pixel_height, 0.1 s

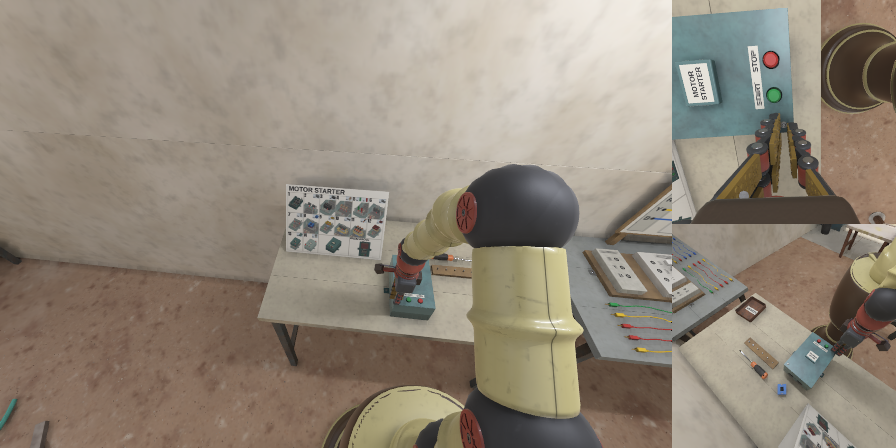R 209 848 418, 0 100 0, -14 0 -99, 7. Base. Camera 972, 0 75 67, 100 0 0

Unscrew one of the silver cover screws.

R396298124499439500493 B500500500
